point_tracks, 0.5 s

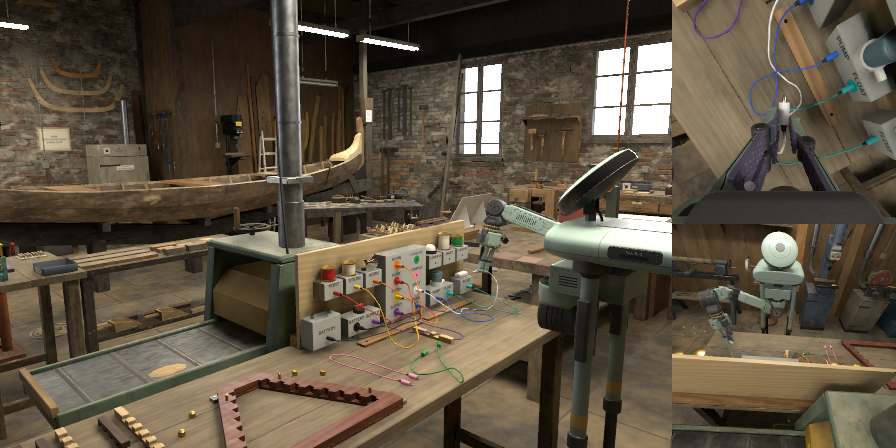R 582 174 2057, -22 97 9, -25 -15 96, 13. Base. Camera 698, -2 -99 -16
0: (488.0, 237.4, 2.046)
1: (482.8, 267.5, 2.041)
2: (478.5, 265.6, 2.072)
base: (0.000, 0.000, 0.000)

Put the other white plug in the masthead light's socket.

0: (475.0, 231.4, 2.093)
1: (466.3, 259.2, 2.116)
2: (468.3, 257.8, 2.139)
